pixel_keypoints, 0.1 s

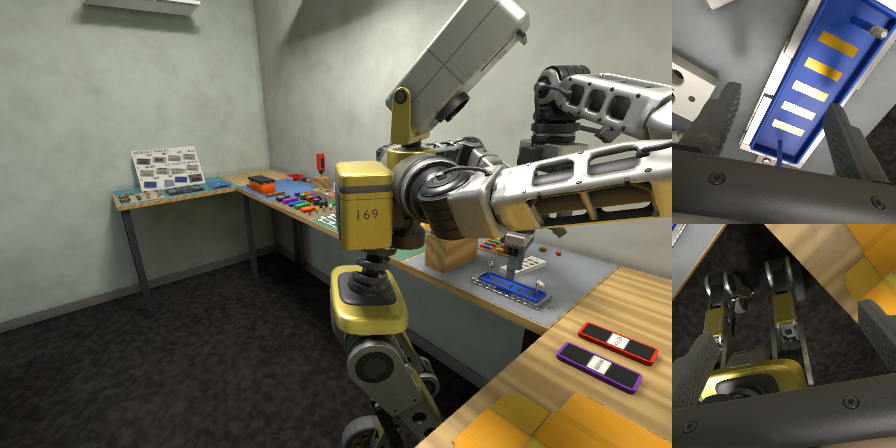R 375 -28 605, 4 94 33, 6 33 -94, 110. L 498 129 919, 2 94 34, -66 27 -70, 66. Base. Camera 498, -4 -94 -33

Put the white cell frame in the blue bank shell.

R713376500 L684505515675573511679555518 B500500500
